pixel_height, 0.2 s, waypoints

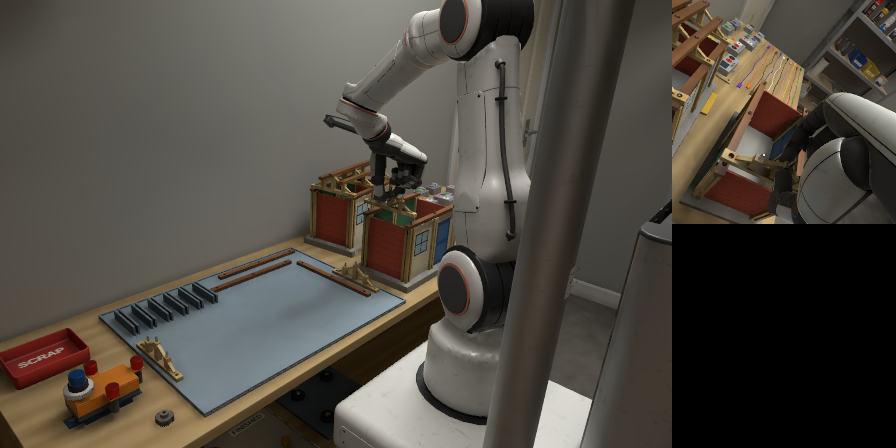R 153 395 1190, 5 100 4, 73 -7 68, 0, tips 25 53 154, 27 79 156, 9 64 89, -14 61 80, -31 59 72. Base. Camera 616, 1 36 93, 100 -4 0

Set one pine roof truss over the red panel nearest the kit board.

R391202215500502499500t501512494i502488493m500500500r500500500l501500500
